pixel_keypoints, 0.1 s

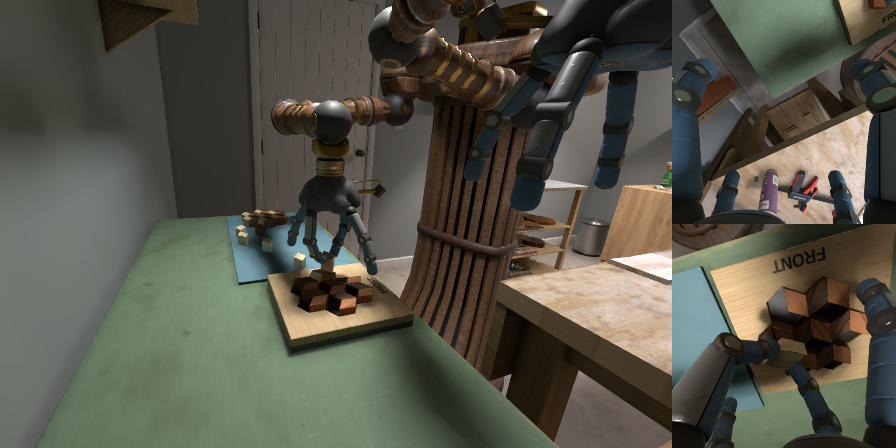R -18 66 696, -3 95 31, -61 23 -76, 24, tips 0 -21 178, 116 0 177, 0 22 178, -115 0 177. L 245 -43 315, -4 95 30, -59 -26 76, 195, tips 0 110 179, 110 0 179, 0 -110 179, -110 0 179. Base. Camera 377, 4 -95 -30

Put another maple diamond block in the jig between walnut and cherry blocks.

R491477450493554444485560458t500510495i500500500m500485492r500500500 L772241499
